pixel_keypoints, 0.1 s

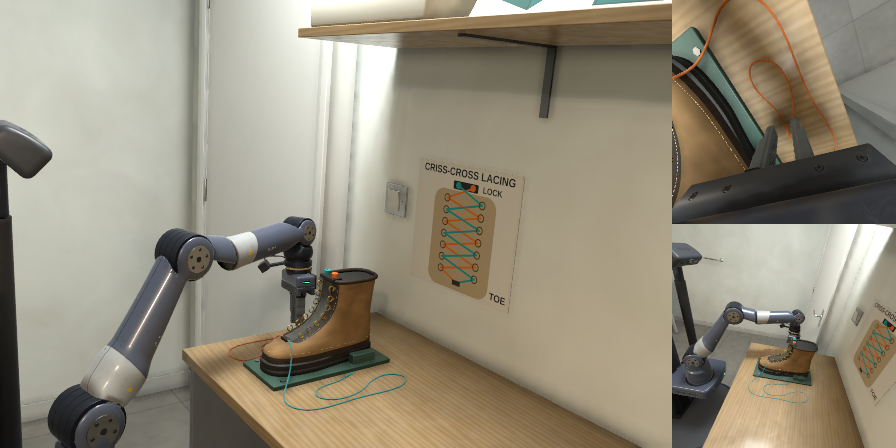R -97 239 1601, -2 99 12, -42 -12 90, 22. Base. Camera 642, 6 -98 -21

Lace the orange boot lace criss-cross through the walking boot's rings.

R466574504469647502462642502 B500500500
